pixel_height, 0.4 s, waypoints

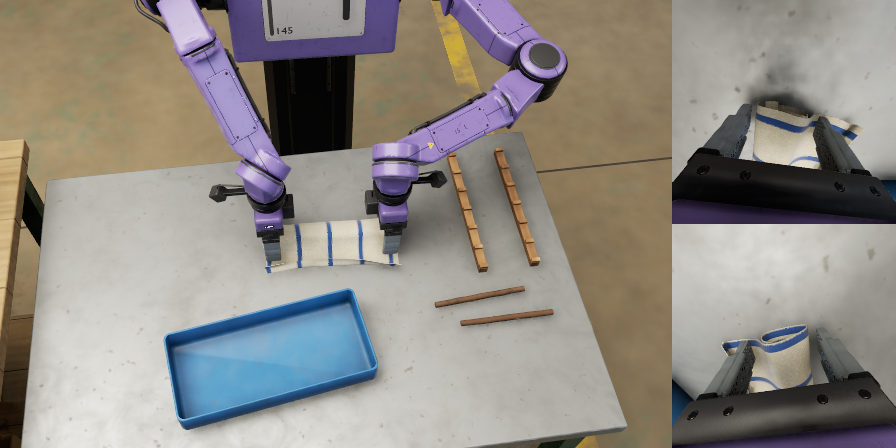R -114 1193 756, 1 100 0, -10 0 100, 76. L 108 1194 773, 0 100 0, 10 0 -100, 76. Base. Camera 1209, 1 84 55, 100 -1 0

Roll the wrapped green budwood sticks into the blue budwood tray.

R271235016500500500461 L386229015500500500455 B500500500
